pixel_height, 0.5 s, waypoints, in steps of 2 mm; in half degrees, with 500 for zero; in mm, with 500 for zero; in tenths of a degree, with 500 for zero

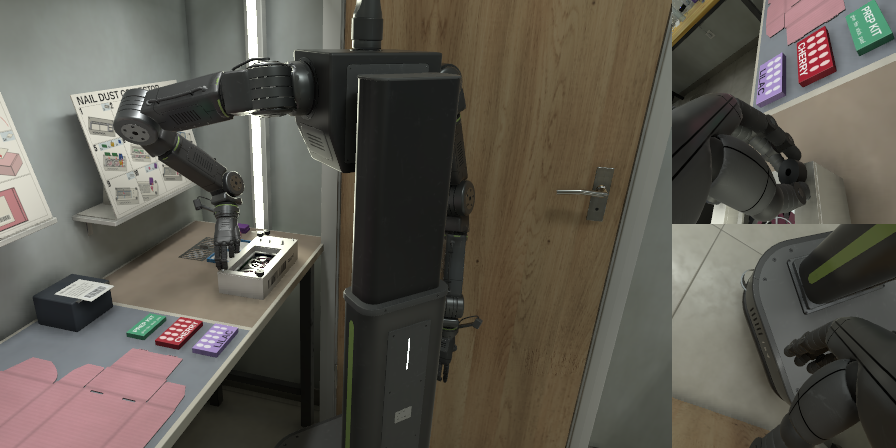R 343 889 1196, 29 82 49, -43 57 -70, 81, tips 13 -10 103, 18 89 104, 3 90 105, -11 90 102, -24 88 86. L -279 559 1150, -1 100 0, -14 0 99, 16, tips 13 -24 104, 20 -53 105, 5 -53 106, -9 -36 47, -18 -35 43. Base. Camera 1400, 1 36 93, 100 -2 0

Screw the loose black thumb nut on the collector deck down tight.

R448362256t500500500 L221263420501365500506t500503500i500496500m500495500r500500501l501501501 B500500500
